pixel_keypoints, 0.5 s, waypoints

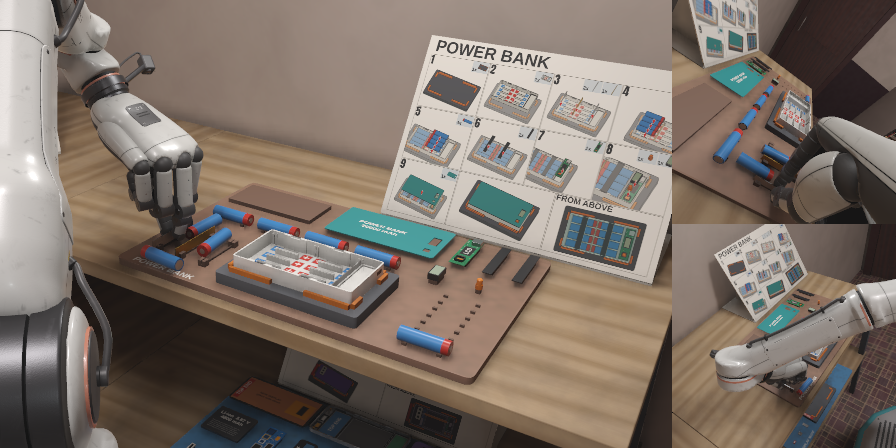R -233 2 1124, 2 92 39, 83 20 -53, 0, tips 21 56 176, 23 74 179, 9 62 101, -14 57 90, -30 56 82. Camera 527, 4 -90 -43

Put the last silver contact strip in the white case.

R333358487t500505499i501494498m500500494r500500495l501501496
